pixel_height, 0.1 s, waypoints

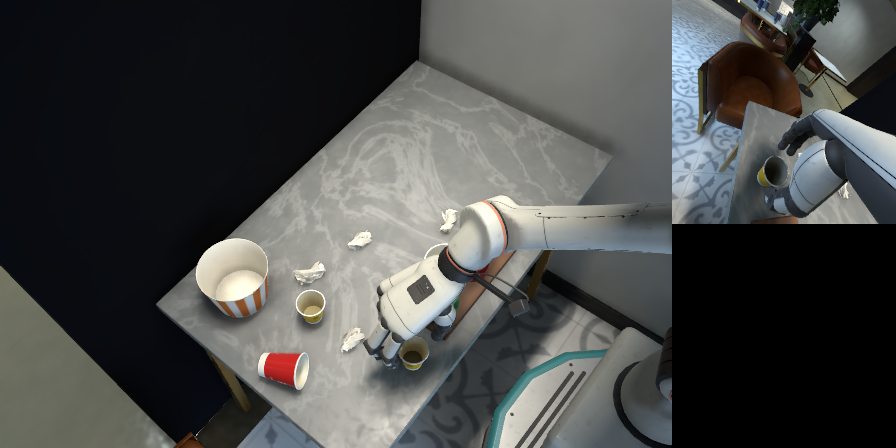R 65 1073 470, -1 100 1, -91 -1 -42, 73, tips 21 19 177, 33 114 178, 9 114 178, -14 57 94, -30 56 84. Base. Camera 1152, -6 82 57, 100 7 0

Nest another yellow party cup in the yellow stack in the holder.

R413348057500501500475t500513500i500486500m500486500r500500500l500500499 B499501500
